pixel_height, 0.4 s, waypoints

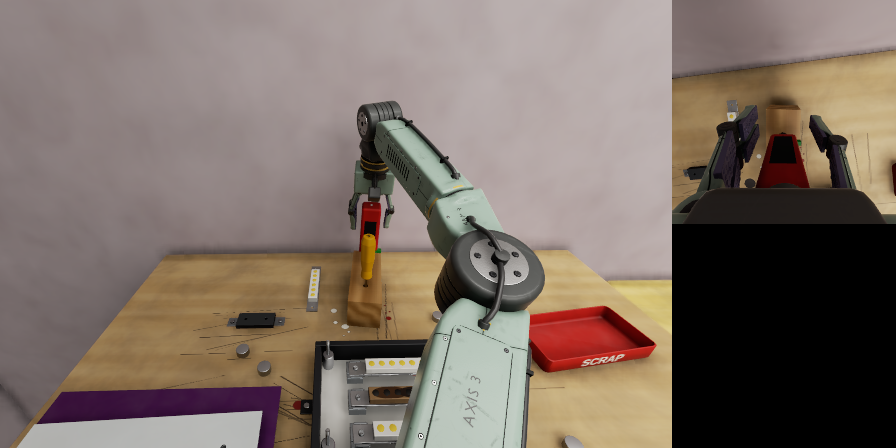R 83 349 661, 0 98 21, 99 2 -10, 66. Base. Camera 514, 0 48 88, 100 0 0

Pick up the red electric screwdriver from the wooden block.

R369231156499500500464 B500500500
